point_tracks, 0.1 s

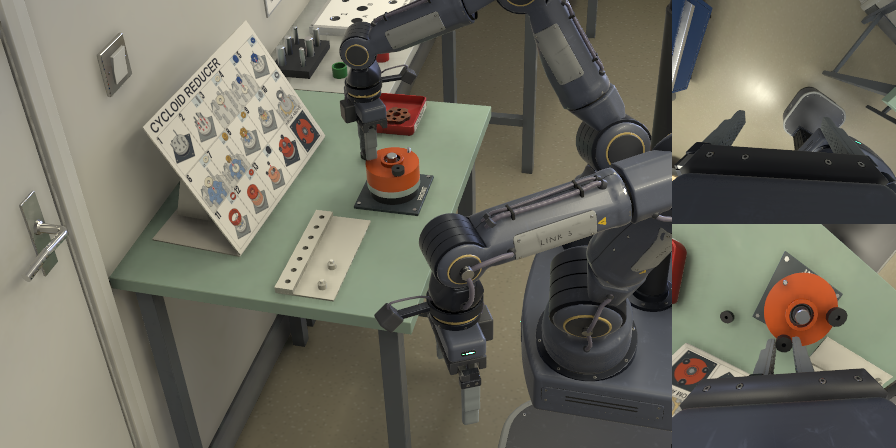R 63 -146 1964, 8 79 60, 32 55 -77, 23. L 159 206 1330, 9 79 61, -19 -59 79, 110. Base. Camera 1186, -9 -79 -61
0: (363.3, 94.1, 1.892)
1: (363.6, 142.4, 1.981)
2: (371.2, 153.5, 1.948)
10: (454.2, 313.3, 1.257)
11: (442.5, 346.2, 1.381)
12: (470.4, 416.7, 1.279)
base: (0.000, 0.000, 0.000)

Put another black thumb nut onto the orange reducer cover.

0: (363.3, 93.9, 1.892)
1: (365.7, 145.1, 1.972)
2: (369.2, 150.3, 1.957)
10: (454.2, 313.0, 1.257)
11: (442.5, 346.0, 1.381)
12: (470.4, 416.5, 1.279)
